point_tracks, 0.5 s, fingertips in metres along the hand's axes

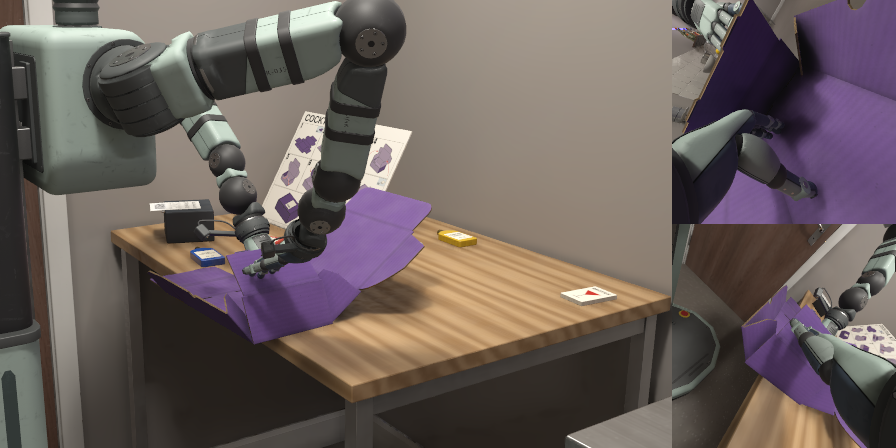R -92 122 1395, -7 96 29, -49 -28 82, 23, tips 47 87 62, 23 120 81, 4 125 89, -15 122 82. L -125 137 1588, 5 96 27, -59 -18 78, 81, tips 11 8 103, 18 -89 104, 5 -88 106, -10 -90 102. Base. Camera 1307, 1 -97 -25
0: (281.4, 227.4, 1.360)
1: (283.4, 304.0, 1.377)
2: (271.5, 294.5, 1.412)
3 thumb: (0.047, 0.087, 0.062)
4 index: (0.023, 0.120, 0.081)
5 middle: (0.004, 0.125, 0.089)
6 ring: (-0.015, 0.122, 0.082)
10: (261.0, 235.0, 1.556)
11: (251.6, 291.5, 1.627)
12: (281.1, 305.4, 1.549)
13 thumb: (0.011, 0.008, 0.103)
14 index: (0.018, -0.089, 0.104)
15 middle: (0.005, -0.088, 0.106)
16 ring: (-0.010, -0.090, 0.102)
base: (0.000, 0.000, 0.000)

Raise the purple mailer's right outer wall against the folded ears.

0: (303.9, 212.8, 1.266)
1: (290.3, 287.5, 1.311)
2: (283.1, 270.1, 1.344)
3 thumb: (0.047, 0.088, 0.063)
4 index: (0.022, 0.120, 0.082)
5 middle: (0.004, 0.127, 0.088)
6 ring: (-0.016, 0.121, 0.082)
10: (238.2, 181.1, 1.568)
11: (229.9, 239.5, 1.640)
12: (257.8, 250.8, 1.561)
13 thumb: (0.012, 0.011, 0.103)
14 index: (0.018, -0.089, 0.105)
15 middle: (0.004, -0.089, 0.105)
16 ring: (-0.010, -0.091, 0.102)
